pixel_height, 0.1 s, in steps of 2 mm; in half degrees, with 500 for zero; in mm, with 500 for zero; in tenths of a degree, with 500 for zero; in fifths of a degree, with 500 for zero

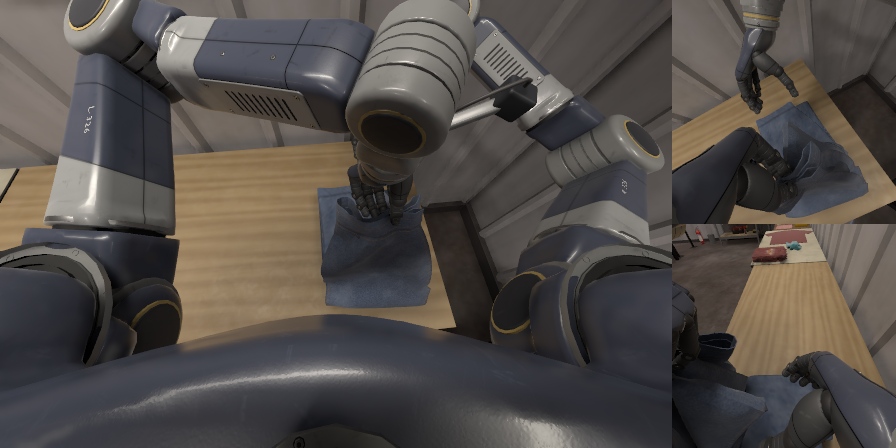R 101 381 322, 11 80 -60, -96 25 16, 83, tips 15 -2 124, 21 96 126, 4 96 126, -12 97 121, -28 97 106. L 92 329 168, 22 90 -37, 14 -41 -90, 4, tips 15 -34 126, 21 -52 126, 4 -53 127, -13 -48 122, -28 -49 110. Base. Head 0 66. Camera 1524, 0 91 41, 100 0 0

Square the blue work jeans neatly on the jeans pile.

R382161570500499500481t500512500i500489500m500488500r500487500l500489503 L391210598500500500496t502476491i499513495m501509496r500501500l500500500 B500500500
